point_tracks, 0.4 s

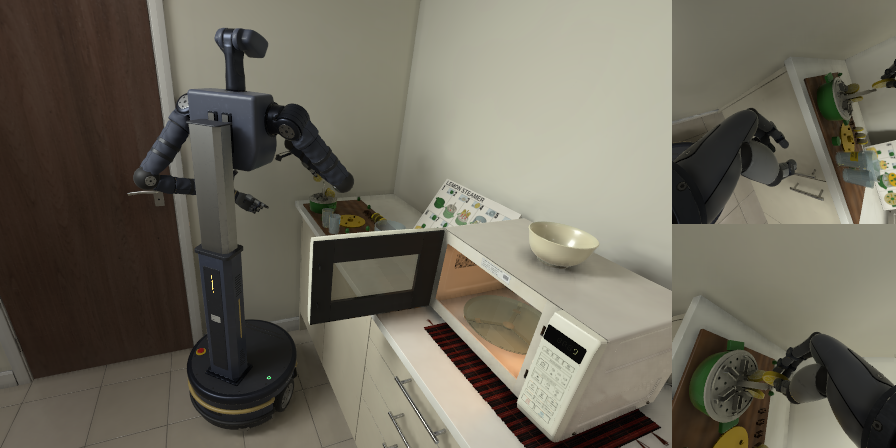R -101 -248 1746, 51 79 34, 8 -43 90, 2, tips 15 38 124, 24 55 126, 7 56 125, -10 43 55, -22 42 51. L -342 -86 1681, 90 37 -23, -19 -16 -97, 10, tips 15 -30 124, 15 -64 125, 6 -44 74, -10 -40 66, -22 -39 59. Base. Camera 701, 6 -91 -41
0: (301.5, 152.4, 1.705)
1: (314.3, 173.8, 1.736)
2: (314.9, 172.4, 1.756)
3: (0.015, 0.038, 0.124)
4: (0.024, 0.055, 0.126)
5: (0.007, 0.056, 0.125)
6: (-0.010, 0.043, 0.055)
7: (-0.022, 0.042, 0.051)
10: (242.6, 196.1, 1.709)
11: (262.4, 204.3, 1.666)
12: (264.8, 205.6, 1.695)
13: (0.015, -0.030, 0.124)
14: (0.015, -0.064, 0.125)
15: (0.006, -0.044, 0.074)
16: (-0.010, -0.040, 0.066)
17: (-0.022, -0.039, 0.059)
base: (0.000, 0.000, 0.000)

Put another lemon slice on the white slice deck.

0: (300.1, 164.2, 1.730)
1: (313.0, 184.9, 1.761)
2: (313.6, 183.6, 1.779)
3: (0.016, 0.050, 0.120)
4: (0.022, 0.048, 0.123)
5: (0.006, 0.051, 0.122)
10: (242.8, 196.1, 1.708)
11: (262.6, 204.3, 1.665)
12: (265.0, 205.6, 1.694)
13: (0.015, -0.029, 0.125)
16: (-0.010, -0.040, 0.065)
17: (-0.021, -0.038, 0.059)
